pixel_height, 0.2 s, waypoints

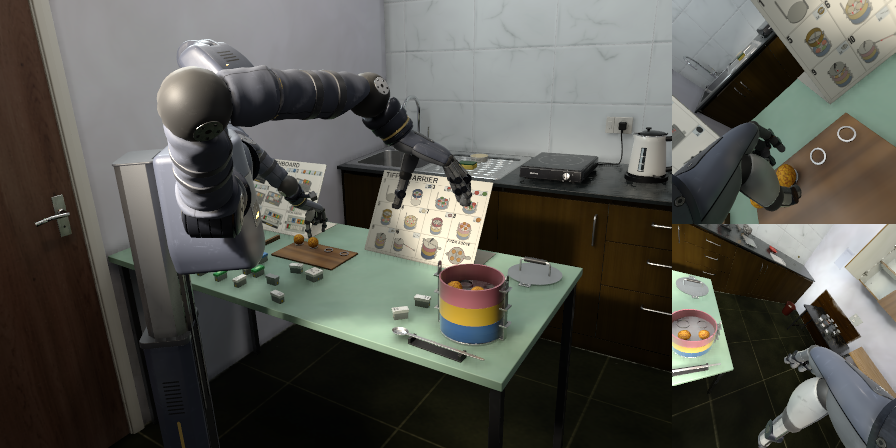R 149 300 947, 0 100 0, 100 0 7, 96, tips 15 -12 123, 21 106 124, 4 106 125, -13 107 122, -28 104 102. L -116 683 1866, 0 100 0, -67 0 -74, 35, tips 14 -12 124, 15 -81 125, 7 -43 74, -10 -41 66, -22 -39 59. Base. Camera 764, -2 33 94, 100 7 0

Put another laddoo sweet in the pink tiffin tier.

R429199464 L312230075501489500501t500500500i500500500m500500500r500500500l501500499 B500500500
